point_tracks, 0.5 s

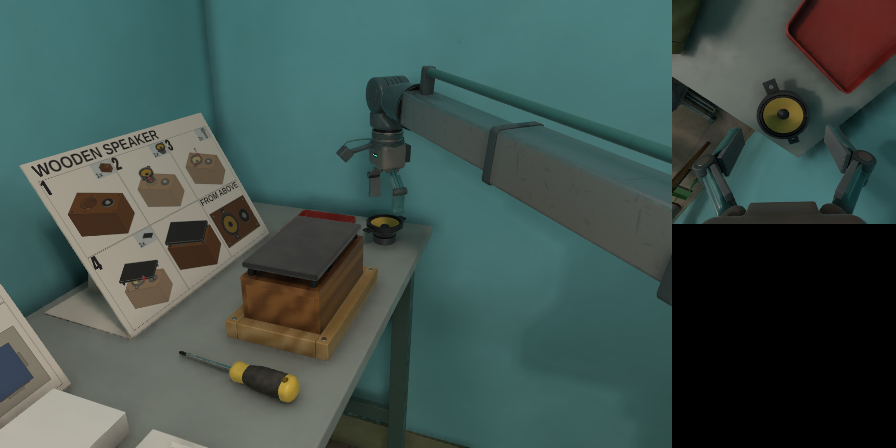R 105 -42 1052, 1 92 39, -36 -36 86, 96. Base. Camera 466, -1 -92 -40
0: (386.1, 147.8, 1.005)
1: (397.5, 212.6, 1.002)
2: (372.9, 194.6, 1.102)
base: (0.000, 0.000, 0.000)

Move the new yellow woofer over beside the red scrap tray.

0: (385.9, 157.2, 1.010)
1: (397.2, 221.6, 1.009)
2: (372.7, 202.7, 1.108)
